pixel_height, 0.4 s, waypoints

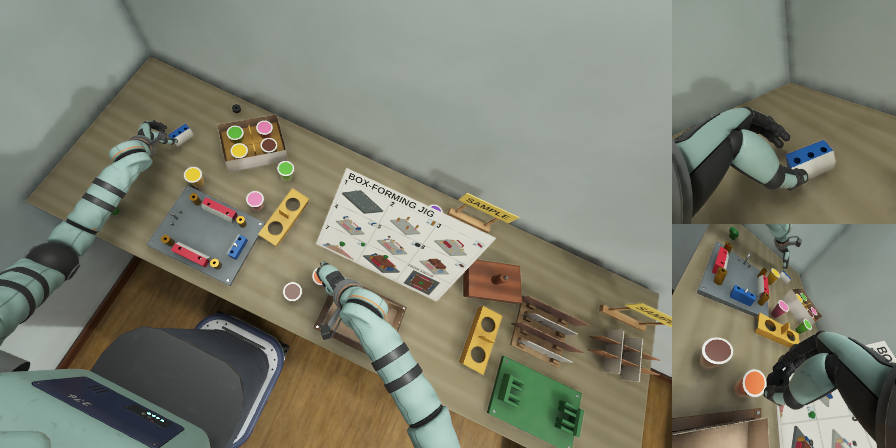R 65 808 110, 0 100 0, -47 0 88, 19, tips 13 21 104, 18 52 106, 3 54 105. L -401 911 554, 45 78 43, 69 0 -72, 42, tips 12 -13 105, 18 -67 105, 3 -67 105. Base. Camera 964, 10 95 30, 99 -11 0

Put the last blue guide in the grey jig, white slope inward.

R325281156500500500485t501511497i499492497m500497499 L179134018501499500501t500500500i500500500m500500500 B500500500
